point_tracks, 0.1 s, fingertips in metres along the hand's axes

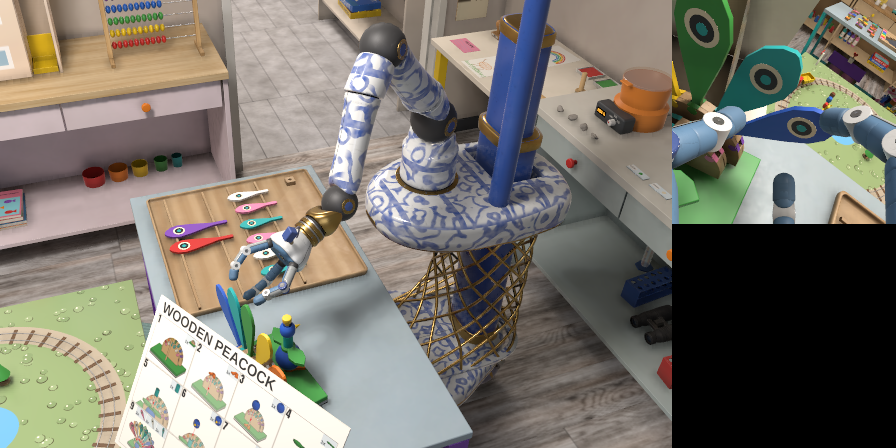R -169 125 1397, -70 66 -26, -63 -42 65, 60, tips 0 -39 147, 32 19 146, -33 19 146. Base. Camera 1140, 2 -78 -62
0: (292.1, 245.9, 1.428)
1: (259.0, 297.7, 1.371)
2: (236.1, 278.0, 1.423)
3 thumb: (0.000, -0.039, 0.147)
4 index: (0.032, 0.019, 0.146)
5 middle: (-0.033, 0.019, 0.146)
base: (0.000, 0.000, 0.000)

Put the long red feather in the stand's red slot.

0: (269.2, 226.5, 1.465)
1: (245.4, 283.7, 1.425)
2: (224.2, 267.6, 1.480)
3 thumb: (0.000, -0.038, 0.146)
4 index: (0.033, 0.019, 0.146)
